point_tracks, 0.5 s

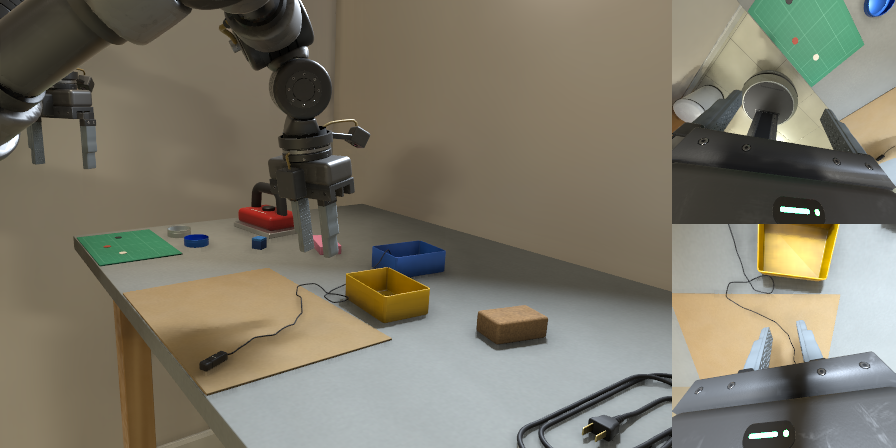R -24 28 733, 10 95 31, 74 13 -65, 35. L -483 -114 952, -3 97 23, 93 11 -35, 110. Camera 1153, 3 -97 -23
0: (306.7, 156.9, 0.696)
1: (302.8, 240.4, 0.751)
2: (332.0, 246.8, 0.715)
10: (56.1, 88.8, 0.925)
11: (90.4, 161.1, 0.929)
12: (35.3, 156.2, 0.975)

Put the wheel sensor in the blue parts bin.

0: (230.3, 170.0, 0.588)
1: (220.7, 269.4, 0.633)
2: (253.6, 277.7, 0.604)
10: (55.9, 88.7, 0.925)
11: (90.3, 161.0, 0.929)
12: (35.2, 156.1, 0.975)
